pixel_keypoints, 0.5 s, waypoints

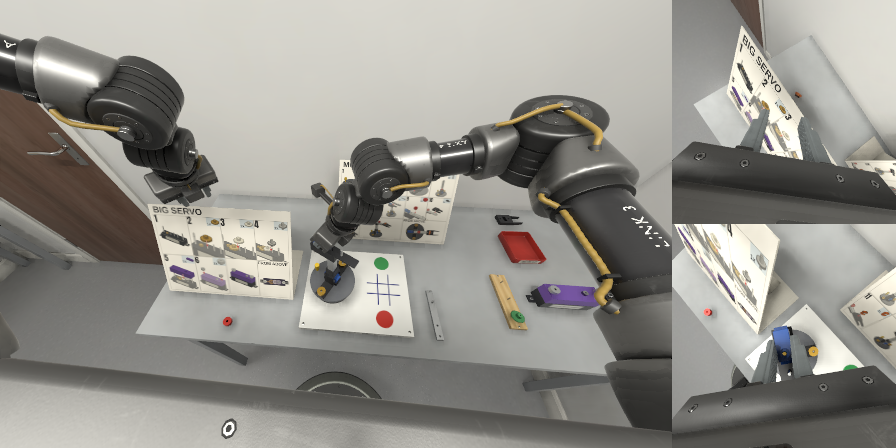R -39 43 588, -38 37 85, 56 -64 53, 19. L -337 -66 539, -32 26 91, 77 -49 41, 41. Base. Head 5 50. Camera 726, 0 -64 -77

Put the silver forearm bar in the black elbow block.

R502497499479533494490513505 L345423500 B500500500
